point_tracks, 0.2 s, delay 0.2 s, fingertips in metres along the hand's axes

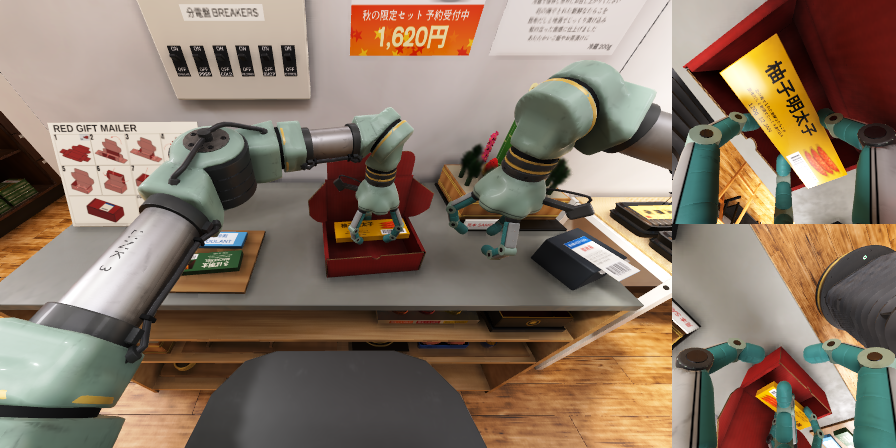R 272 29 449, 0 71 70, -90 31 -32, 46, tips 0 -31 133, 27 16 133, -27 16 133. L 88 21 575, 0 74 67, -10 -67 74, 66, tips 0 49 147, 32 -19 146, -31 -19 146. Base. Head 0 42. Camera 497, 0 -74 -67
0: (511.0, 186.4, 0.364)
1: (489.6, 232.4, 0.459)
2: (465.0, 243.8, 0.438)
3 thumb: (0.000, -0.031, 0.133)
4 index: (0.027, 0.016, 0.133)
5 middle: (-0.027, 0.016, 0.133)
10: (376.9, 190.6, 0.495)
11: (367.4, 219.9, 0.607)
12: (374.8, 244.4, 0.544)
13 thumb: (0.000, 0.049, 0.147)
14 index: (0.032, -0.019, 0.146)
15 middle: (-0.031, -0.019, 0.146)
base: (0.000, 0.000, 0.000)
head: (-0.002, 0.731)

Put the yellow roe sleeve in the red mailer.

0: (511.0, 186.4, 0.364)
1: (489.7, 232.4, 0.459)
2: (465.0, 243.8, 0.438)
4 index: (0.028, 0.016, 0.132)
10: (375.0, 212.3, 0.533)
11: (366.9, 238.0, 0.639)
12: (372.5, 258.3, 0.587)
13 thumb: (0.000, 0.027, 0.142)
14 index: (0.027, -0.003, 0.143)
15 middle: (-0.026, -0.004, 0.143)
